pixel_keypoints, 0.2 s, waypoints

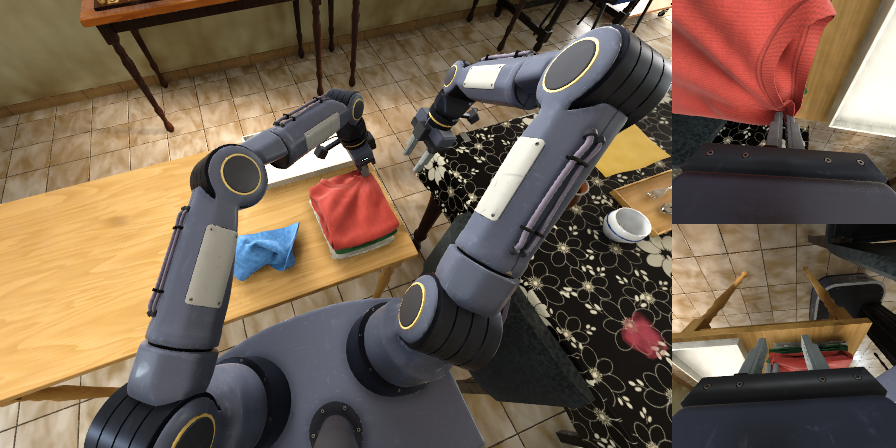R 205 -172 793, -29 55 79, 34 83 -45, 49. L 79 -146 824, 28 46 84, -35 -77 54, 4. Base. Camera 726, 0 -48 -88

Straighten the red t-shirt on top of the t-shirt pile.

R600347499570388500582417500 L516375505526417502528423507 B500499500
